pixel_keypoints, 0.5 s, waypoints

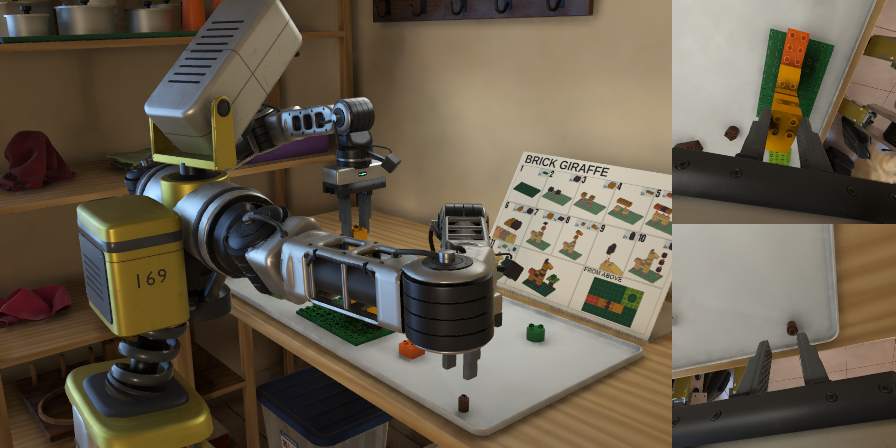R 178 203 1022, 3 96 28, 59 21 -78, 30. L 36 8 1316, 3 96 27, -81 18 -56, 30. Base. Camera 549, -3 -96 -27

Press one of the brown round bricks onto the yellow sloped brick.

R627614496613721496640740495 L517412500515508506523505493 B500500500
